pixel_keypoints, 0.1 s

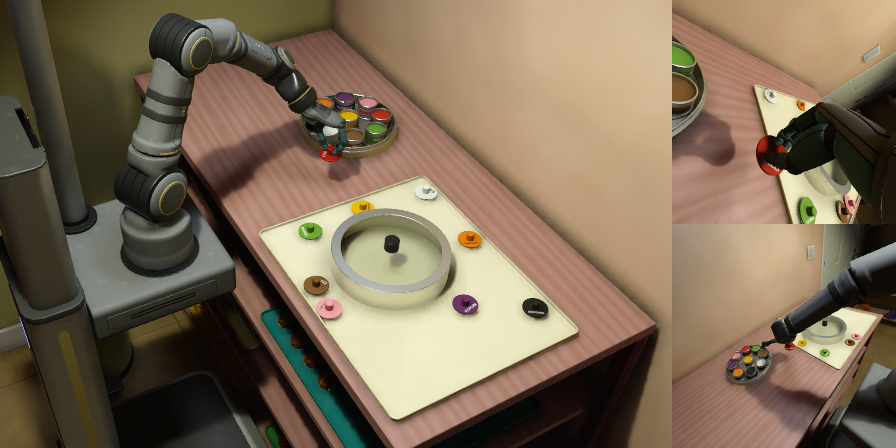R -9 -165 1719, 5 77 64, 94 17 -28, 8, tips 13 27 104, 17 47 105, 4 49 106. Base. Camera 1141, 5 -74 -67

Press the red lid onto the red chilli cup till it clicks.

R507293525505362524514363527t500511497i500494498m500495498 B500500500
